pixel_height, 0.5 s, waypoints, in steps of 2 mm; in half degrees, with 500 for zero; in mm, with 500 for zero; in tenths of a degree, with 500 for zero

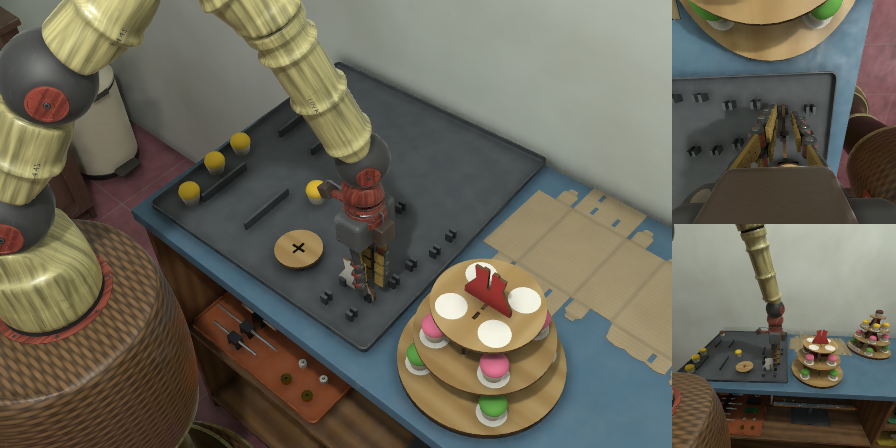R -16 1037 812, -1 100 0, -65 0 -76, 22. Base. Camera 1899, -5 74 67, 100 7 0

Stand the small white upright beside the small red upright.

R368284422500500499500
